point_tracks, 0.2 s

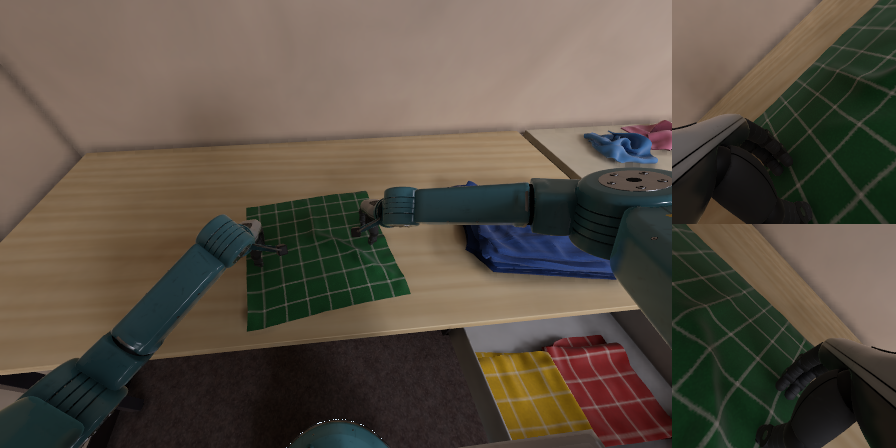R 86 22 683, 0 65 76, -19 -74 64, 42, tips 15 19 124, 21 76 125, 4 75 126. L -191 72 638, -1 64 77, 22 75 -63, 42, tips 15 -18 124, 21 -76 125, 4 -76 125. Base. Head -6 49. Camera 1328, 0 -66 -75
0: (372.2, 198.6, 0.592)
1: (370.3, 240.1, 0.663)
2: (364.1, 222.5, 0.703)
3: (0.015, 0.019, 0.124)
4: (0.021, 0.076, 0.125)
5: (0.004, 0.075, 0.126)
10: (246.3, 220.9, 0.546)
11: (259.1, 262.5, 0.619)
12: (258.4, 242.0, 0.658)
13: (0.015, -0.018, 0.124)
14: (0.021, -0.076, 0.125)
15: (0.004, -0.076, 0.125)
base: (0.000, 0.000, 0.000)
head: (-0.100, 0.849)

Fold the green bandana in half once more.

0: (372.3, 201.1, 0.597)
1: (370.5, 242.1, 0.668)
2: (364.3, 224.4, 0.707)
5: (0.004, 0.075, 0.125)
10: (247.3, 223.7, 0.550)
11: (259.9, 264.7, 0.623)
12: (259.2, 244.2, 0.662)
